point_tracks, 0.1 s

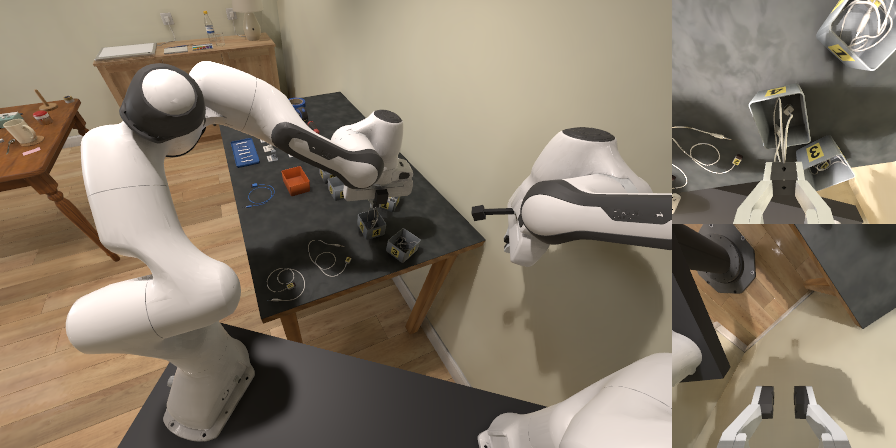R 411 44 663, 0 68 73, 36 -68 64, 17. L 122 -63 867, 0 69 73, 99 -10 10, 1. Camera 714, 0 -68 -73
0: (535.2, 204.6, 0.575)
1: (508.9, 247.4, 0.651)
2: (508.3, 236.0, 0.674)
10: (379.1, 170.8, 0.780)
11: (377.7, 202.3, 0.868)
12: (371.2, 202.9, 0.866)

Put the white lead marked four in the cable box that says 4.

0: (535.3, 204.7, 0.575)
1: (509.0, 247.4, 0.651)
2: (508.4, 236.1, 0.674)
10: (378.8, 174.4, 0.790)
11: (377.1, 204.0, 0.882)
12: (372.0, 206.4, 0.874)
